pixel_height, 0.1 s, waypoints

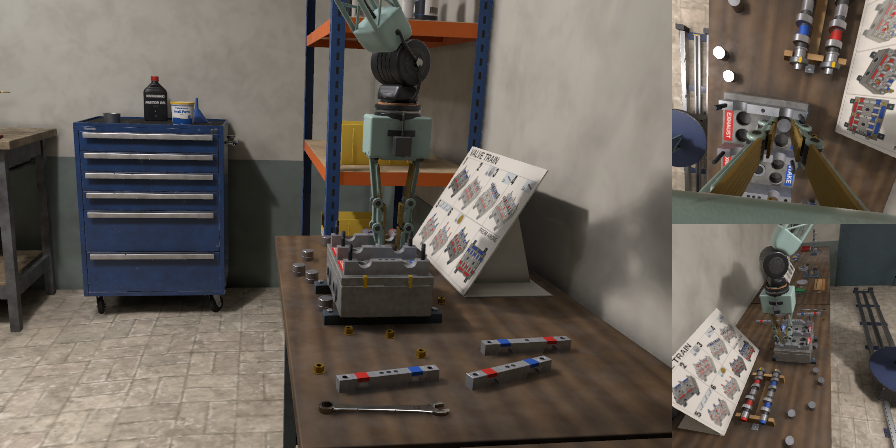R 120 305 1187, 0 100 0, 99 0 13, 26. Base. Camera 427, 1 23 97, 100 -3 0

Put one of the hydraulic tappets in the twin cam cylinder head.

R390236121500501500510
